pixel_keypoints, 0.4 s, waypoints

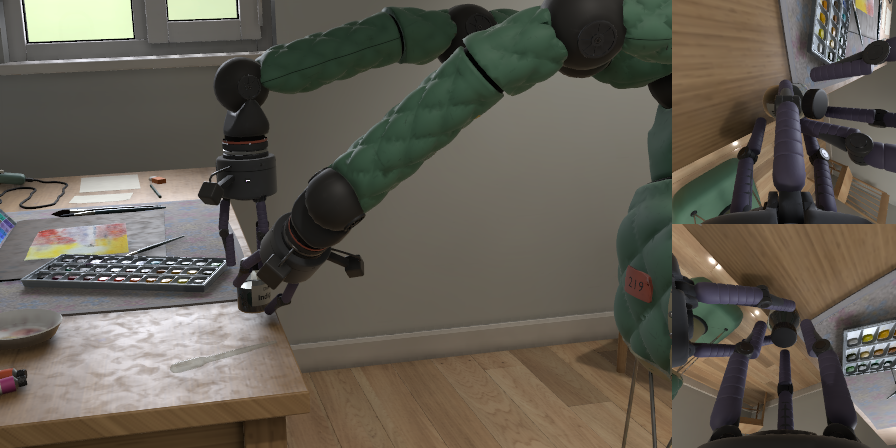R -121 46 1268, 3 97 23, -99 6 -10, 46. L -106 90 1259, -44 49 75, -41 -85 32, 54. Camera 420, -3 -97 -24

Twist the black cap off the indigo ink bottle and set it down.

R411424500 L460531499422575494432606504
